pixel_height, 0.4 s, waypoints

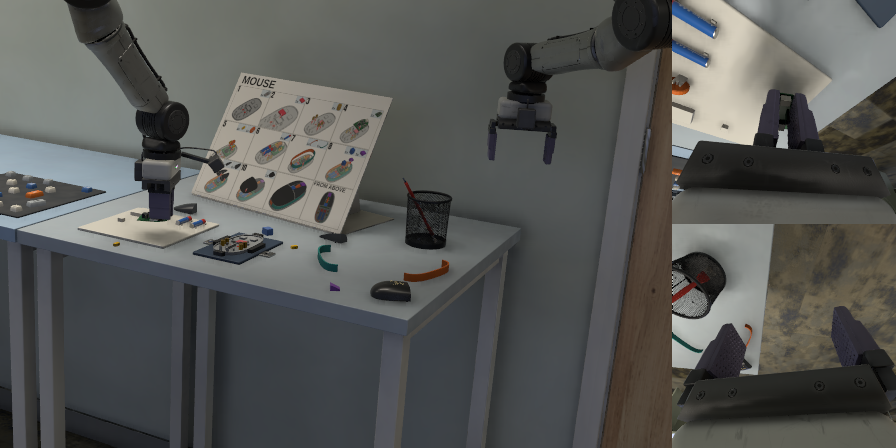R 370 345 1792, 0 100 0, 100 0 -8, 94. L -297 485 1745, 0 100 0, -5 0 -100, 13. Base. Camera 542, 2 27 96, 100 -6 0

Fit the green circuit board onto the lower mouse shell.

R519153197 L211209065500425500487 B500500500
